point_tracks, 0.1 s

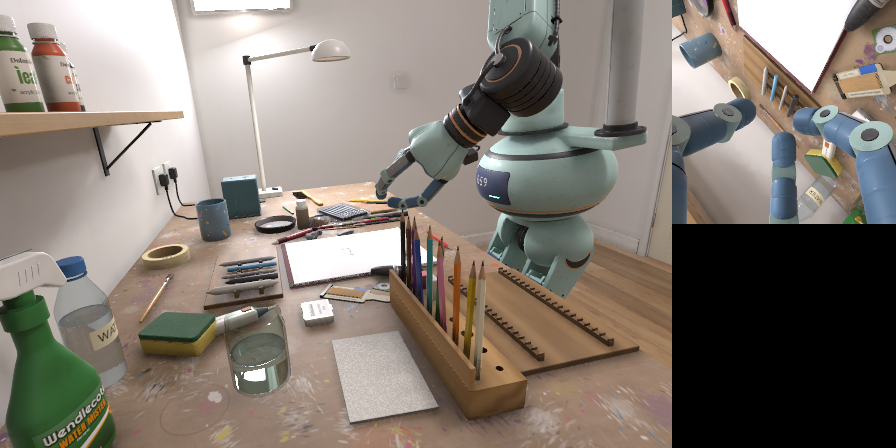R 88 -53 633, -58 52 63, -8 73 -67, 22, tips 0 -31 147, 13 8 147, -9 5 147. Base. Camera 328, -7 -95 -30
0: (440.8, 145.5, 0.557)
1: (387.0, 183.6, 0.647)
2: (387.4, 200.3, 0.619)
3: (0.000, -0.031, 0.147)
4: (0.013, 0.008, 0.147)
5: (-0.009, 0.005, 0.147)
base: (0.000, 0.000, 0.000)

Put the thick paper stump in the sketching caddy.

0: (424.3, 142.2, 0.562)
1: (382.3, 186.1, 0.657)
2: (376.0, 198.5, 0.626)
3: (0.000, -0.031, 0.148)
4: (0.014, 0.008, 0.147)
5: (-0.008, 0.006, 0.146)
